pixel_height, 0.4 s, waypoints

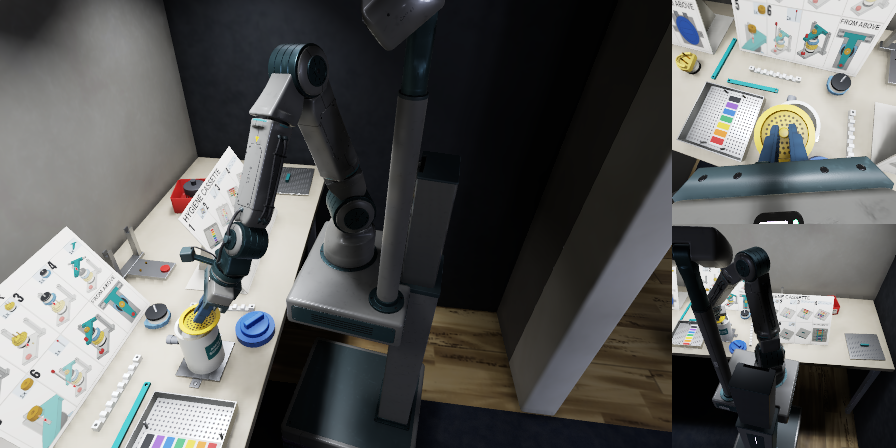R -291 688 571, -54 83 -13, -23 1 97, 12. Base. Camera 879, 1 61 80, 100 -1 0

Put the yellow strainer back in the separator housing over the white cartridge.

R192314174501504501488 B500500500
